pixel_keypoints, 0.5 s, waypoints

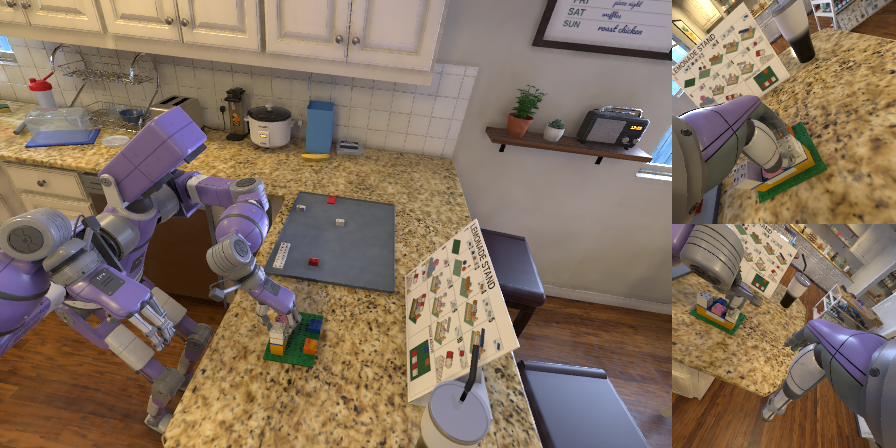R -355 184 618, -8 81 58, 97 20 -15, 96, tips 15 -12 123, 21 106 124, 4 106 125, -13 107 122. L -140 249 818, -7 82 56, -99 -13 7, 25, tips 14 -27 124, 23 -67 125, 6 -67 125, -10 -43 56. Base. Camera 782, 8 -81 -58

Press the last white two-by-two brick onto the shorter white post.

R287579500 L440608513435658511447661512t504463484i498519494m500519492r500501500 B500500500
